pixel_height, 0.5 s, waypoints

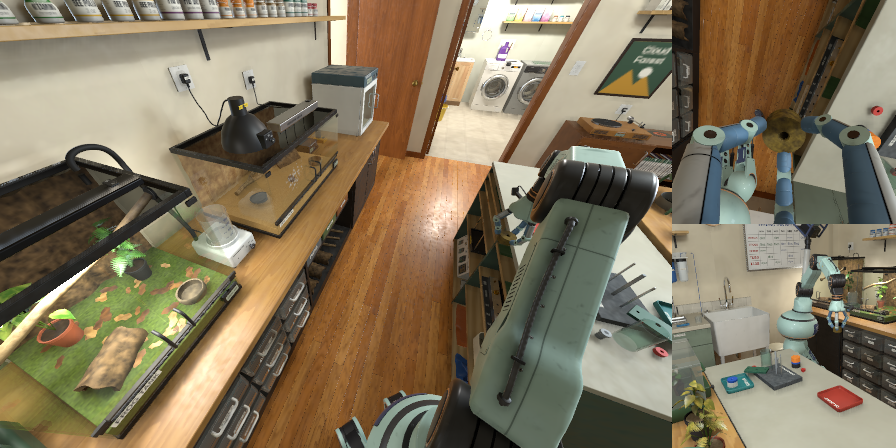R 582 543 522, -1 100 0, 83 1 -56, 45, tips 0 -31 146, 27 15 146, -26 15 146. Base. Camera 738, 0 69 73, 100 0 0

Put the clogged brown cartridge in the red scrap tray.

R508234194500500500486t500511496i488492495m513493496 B548457482
